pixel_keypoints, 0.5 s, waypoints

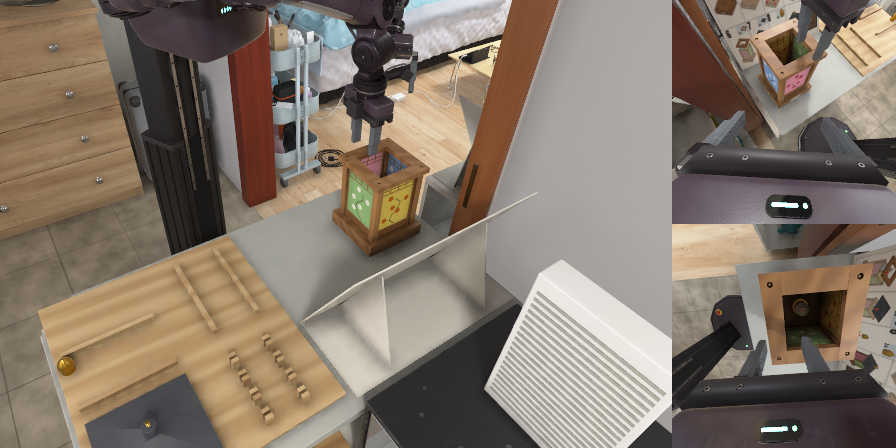R 62 -178 1082, -4 74 67, 57 57 -59, 49. L 121 -334 1194, -7 100 3, -100 -7 1, 110. Base. Camera 814, 4 -74 -67

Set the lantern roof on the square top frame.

R485342353473410369495439360 L552219499522291499575296499 B500500500
